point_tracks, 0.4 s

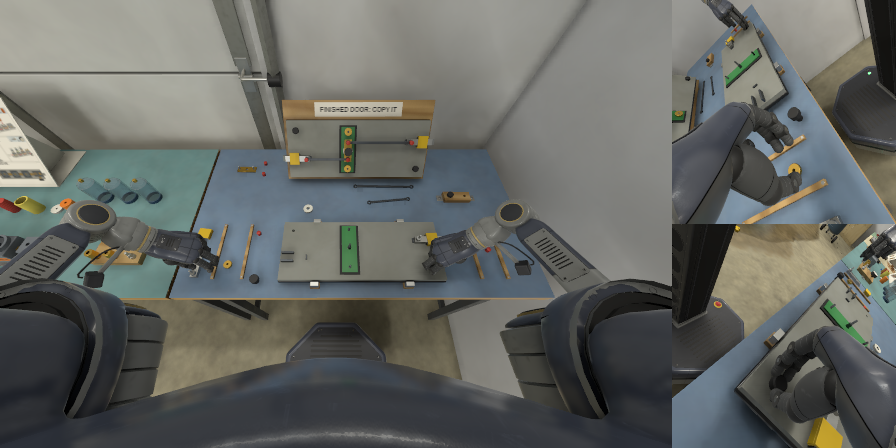R 294 126 663, -2 50 86, -97 21 -15, 13, tips 14 33 124, 25 60 125, 7 62 125, -10 43 56, -22 41 51. L -359 113 607, 0 50 87, -100 0 0, 32, tips 15 -24 124, 24 -70 125, 6 -70 125, -10 -40 66, -22 -39 60. Base. Head 0 60. Camera 691, 0 -50 -87
0: (455.7, 249.7, 0.559)
1: (441.1, 265.0, 0.665)
2: (430.8, 267.7, 0.661)
3: (0.014, 0.033, 0.124)
4: (0.025, 0.060, 0.125)
5: (0.007, 0.062, 0.125)
6: (-0.010, 0.043, 0.056)
7: (-0.022, 0.041, 0.051)
10: (172.1, 247.0, 0.503)
11: (190.3, 265.4, 0.607)
12: (209.7, 265.5, 0.607)
13: (0.015, -0.024, 0.124)
14: (0.024, -0.070, 0.125)
15: (0.006, -0.070, 0.125)
16: (-0.010, -0.040, 0.066)
17: (-0.022, -0.039, 0.060)
base: (0.000, 0.000, 0.000)
head: (0.001, 1.049)

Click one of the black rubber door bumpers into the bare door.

0: (455.8, 249.7, 0.558)
1: (442.1, 264.7, 0.665)
2: (429.8, 268.0, 0.659)
3: (0.014, 0.029, 0.124)
4: (0.025, 0.064, 0.126)
5: (0.007, 0.066, 0.125)
10: (172.0, 247.3, 0.503)
11: (190.2, 265.7, 0.607)
12: (209.7, 265.7, 0.607)
13: (0.015, -0.023, 0.124)
head: (0.002, 1.047)
